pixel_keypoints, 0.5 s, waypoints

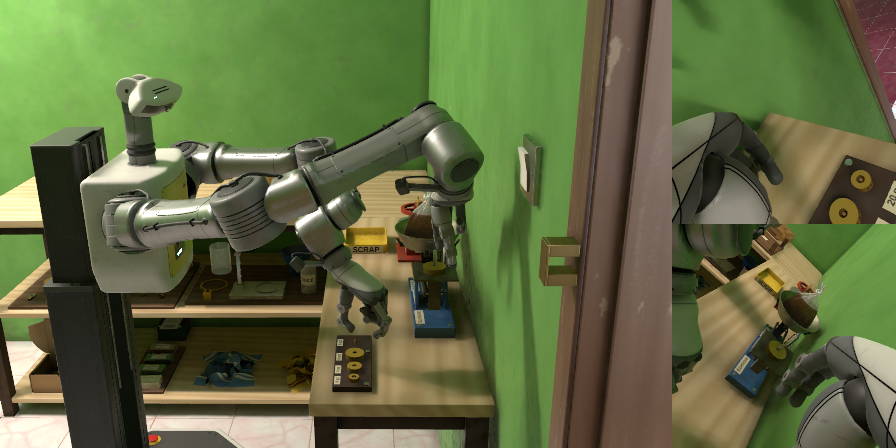R 201 49 1267, 13 94 32, 5 -33 94, 69, tips 12 8 134, 26 93 136, 7 93 136, -11 43 71. L 57 222 1412, 6 95 32, -85 -12 51, 28, tips 14 -19 122, 17 -79 124, 7 -47 81, -11 -44 71. Base. Camera 1556, -3 -94 -33

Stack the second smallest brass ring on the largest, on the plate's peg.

R604445500612554498607525502t500500500i500500500m500500500r500500500 L514604491508681490526689491t500495500i500501500m500500499r500500501 B500500500
